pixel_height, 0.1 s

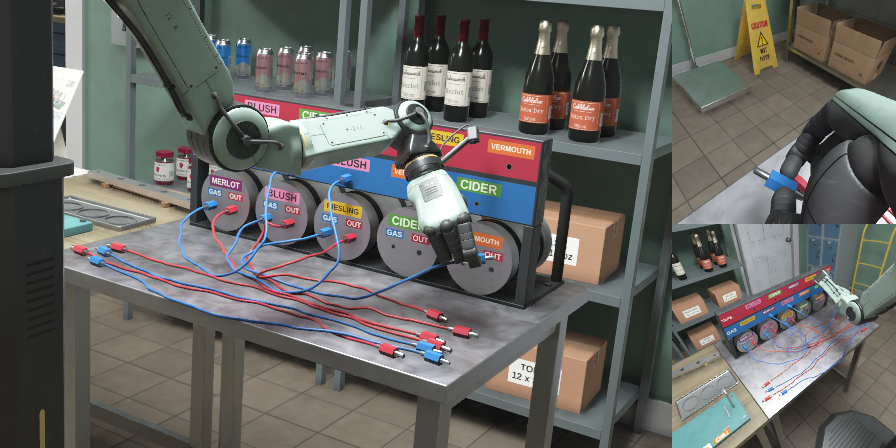R 257 454 1523, 48 88 4, -6 7 -100, 2, tips 21 40 128, 24 69 131, 8 54 76, -13 51 67. Base. Camera 558, 2 25 97, 100 -7 0

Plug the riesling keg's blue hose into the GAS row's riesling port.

R458247129499492500498t502511495i502490494m500500500r500500500 B500500500
